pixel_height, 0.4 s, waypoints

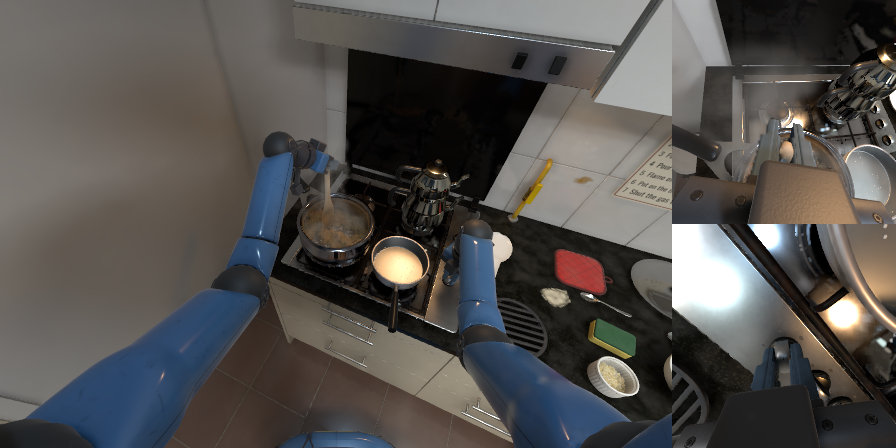R 359 824 473, 0 100 0, -57 0 82, 16. L -13 543 684, 50 64 58, 77 -2 -64, 14. Base. Head 0 50. Camera 911, 0 77 64, 100 0 0

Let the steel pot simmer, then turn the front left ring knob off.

R449276087500500500484 L319171367501500502487 B500500500 E501500
